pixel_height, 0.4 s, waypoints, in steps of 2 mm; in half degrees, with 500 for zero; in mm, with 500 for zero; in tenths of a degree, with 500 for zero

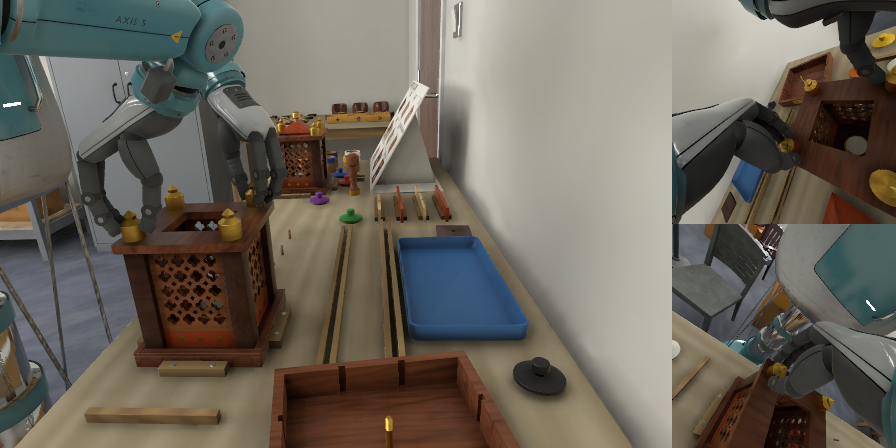R -236 153 463, 0 100 0, -98 0 18, 20, tips 15 29 124, 24 64 126, 7 65 125. L -118 155 567, 0 100 1, -75 -1 66, 20, tips 16 -29 124, 24 -64 125, 6 -64 126. Base. Camera 1153, -2 34 94, 100 5 0

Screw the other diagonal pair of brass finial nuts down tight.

R131221500500590499482t502518495i498491497m499491496 L254190499499589501482t501481494i499508497m500510495 B500500500
